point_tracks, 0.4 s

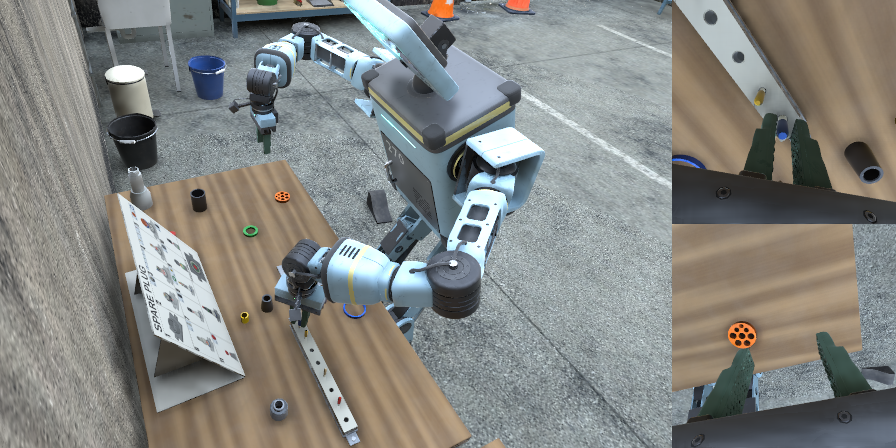R -231 -254 1421, -8 73 68, -41 -64 65, 58. L -88 230 1073, -9 74 67, -94 -28 18, 15. Base. Camera 954, 8 -74 -67
0: (261.5, 109.2, 1.340)
1: (266.5, 149.9, 1.396)
2: (258.9, 136.9, 1.446)
10: (300.6, 286.7, 0.993)
11: (291.8, 316.4, 1.076)
12: (305.4, 321.1, 1.070)
base: (0.000, 0.000, 0.000)

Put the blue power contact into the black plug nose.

0: (261.6, 109.2, 1.340)
1: (266.5, 149.9, 1.396)
2: (258.9, 136.9, 1.446)
10: (300.6, 286.8, 0.993)
11: (292.4, 316.6, 1.077)
12: (304.8, 321.0, 1.071)
